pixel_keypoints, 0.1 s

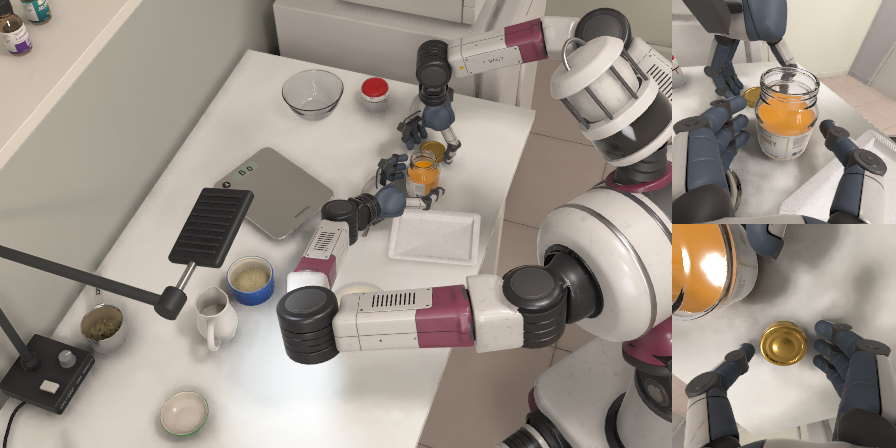R 208 -165 1865, 7 63 77, -71 -51 48, 69, tips 0 -44 145, 23 43 147, 0 43 147, -23 43 147. L 169 -91 1782, 69 -39 61, 71 52 -48, 84, tips 0 52 145, 23 -50 147, 0 -50 147, -23 -50 147. Camera 1379, -7 -63 -77

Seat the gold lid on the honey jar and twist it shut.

R595326502611402501578371502t500500500i500500500m500500500r500500500 L544463502602452502563413503t500500500i500500500m500500500r500500500
